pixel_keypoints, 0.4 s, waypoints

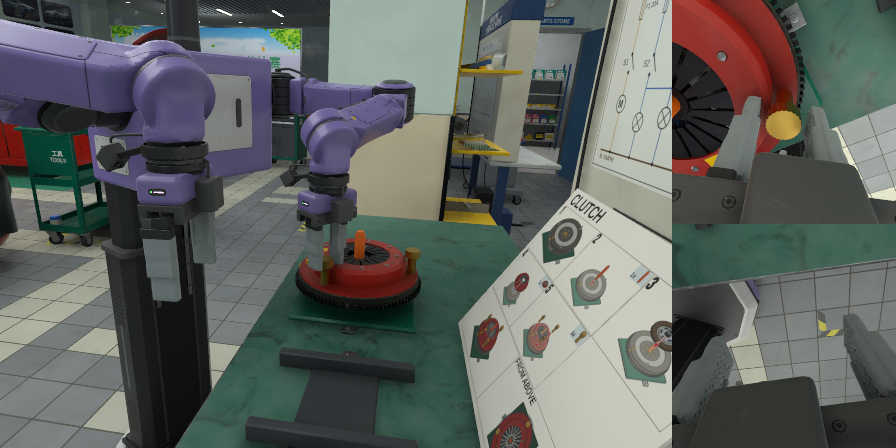R -179 55 512, -2 95 31, -10 30 -95, 94. L -17 61 747, -3 95 30, -74 18 -65, 38. Base. Camera 401, 4 -95 -30

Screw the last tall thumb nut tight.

R342420500 L491451499491560488487541511 B500500500
